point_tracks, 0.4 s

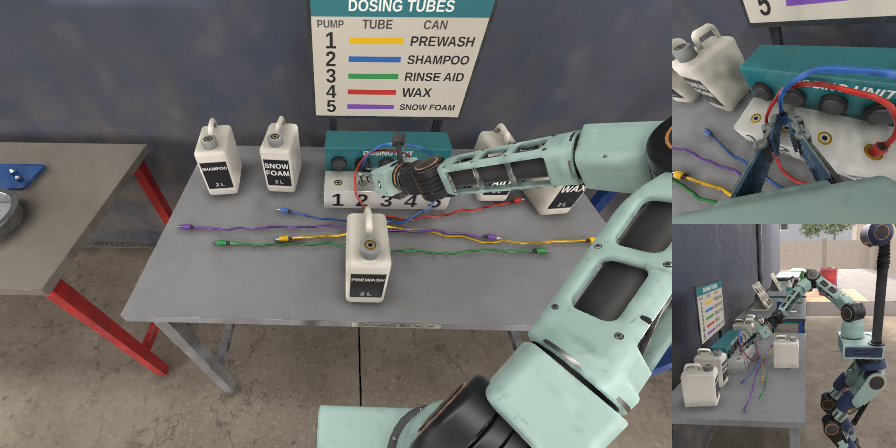R 84 -134 859, -37 -17 92, 87 -40 28, 14. Base. Camera 1450, 0 -66 -75
0: (388.5, 175.1, 0.750)
1: (360.3, 176.2, 0.855)
2: (370.8, 171.7, 0.864)
base: (0.000, 0.000, 0.000)

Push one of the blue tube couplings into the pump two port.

0: (387.8, 180.2, 0.760)
1: (362.4, 179.7, 0.868)
2: (368.5, 177.0, 0.873)
